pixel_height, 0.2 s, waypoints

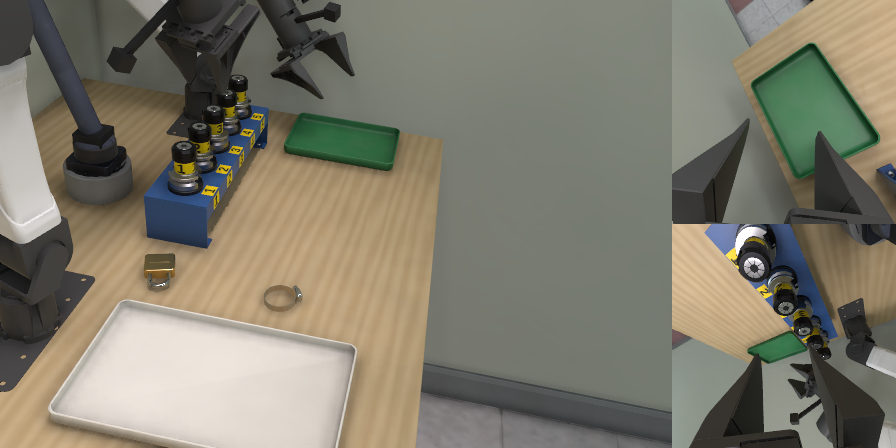R -144 376 847, 24 89 40, -86 1 51, 54. L 45 477 1122, 58 80 -16, -70 38 -61, 75. Camera 585, 6 58 82, 100 -10 0

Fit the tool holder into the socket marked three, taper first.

R203079216501500500500 L334081109
